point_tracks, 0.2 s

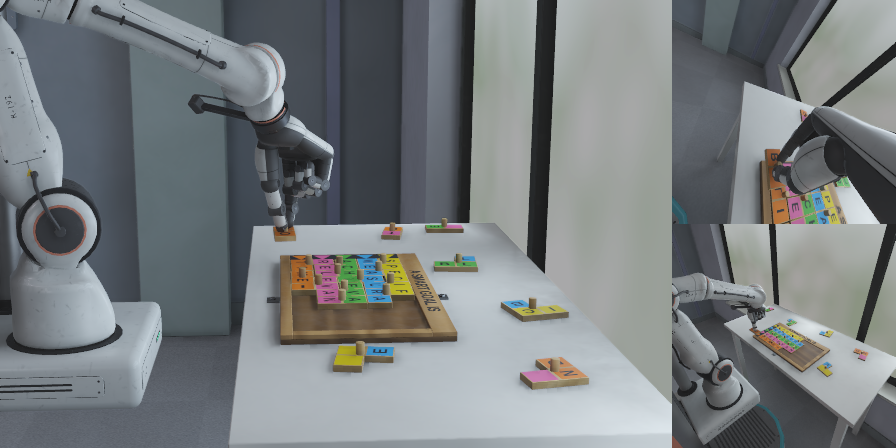R -87 -10 1717, 1 97 24, 44 -22 87, 0, tips 21 52 176, 23 80 178, 9 63 92, -14 60 82, -31 59 74. Base. Camera 448, 0 -98 -22
0: (283.0, 147.5, 1.688)
1: (281.4, 218.2, 1.708)
2: (287.1, 215.7, 1.725)
3: (0.021, 0.052, 0.176)
4: (0.023, 0.080, 0.178)
5: (0.009, 0.063, 0.092)
6: (-0.014, 0.060, 0.082)
7: (-0.031, 0.059, 0.074)
base: (0.000, 0.000, 0.000)

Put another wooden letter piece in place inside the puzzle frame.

0: (287.7, 153.6, 1.632)
1: (285.4, 226.8, 1.650)
2: (291.2, 224.4, 1.667)
3: (0.021, 0.060, 0.174)
4: (0.024, 0.073, 0.176)
6: (-0.014, 0.059, 0.082)
7: (-0.030, 0.058, 0.075)
